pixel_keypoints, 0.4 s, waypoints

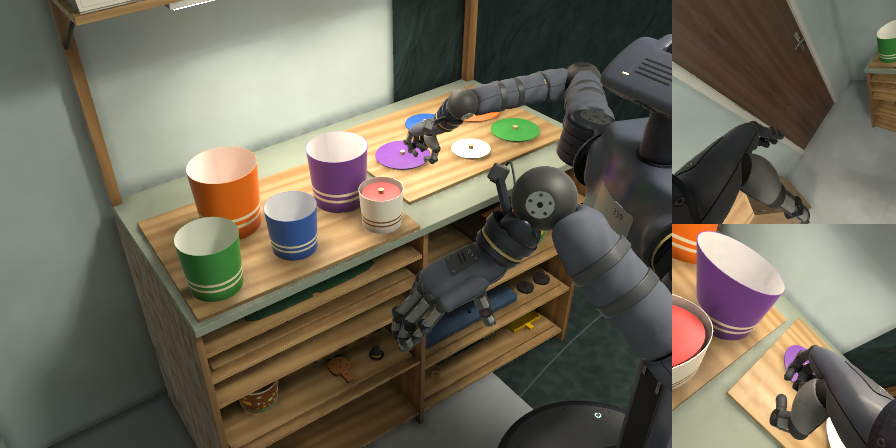R 223 -168 1811, 3 79 61, -68 -43 59, 12, tips 18 28 106, 17 66 108, 7 44 74, -10 40 66, -21 39 59. L 143 132 907, 6 80 59, 99 -12 6, 96, tips 15 12 123, 21 -106 124, 4 -106 125, -13 -107 122, -28 -104 102. Base. Camera 1056, -6 -80 -59

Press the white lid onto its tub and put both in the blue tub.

R614329558616391553608382558t500500501i500500500m500500500r500500500l500500500 L610542500 B500500500
